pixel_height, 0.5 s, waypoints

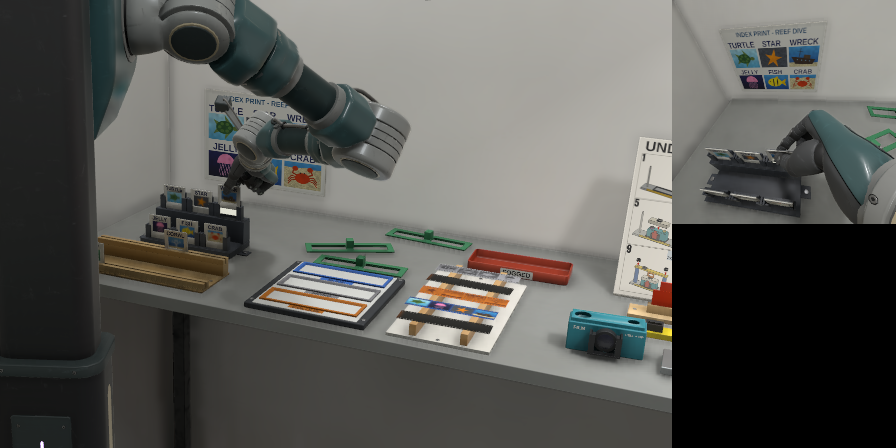R -185 531 1814, -56 77 32, 52 2 86, 0, tips 15 40 124, 17 53 126, 6 45 63, -10 43 56, -22 41 51. Base. Camera 651, 1 31 95, 100 -4 0

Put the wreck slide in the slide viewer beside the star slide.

R230194108t502512496i502488495m500500500r500500500l501500500 B500500500
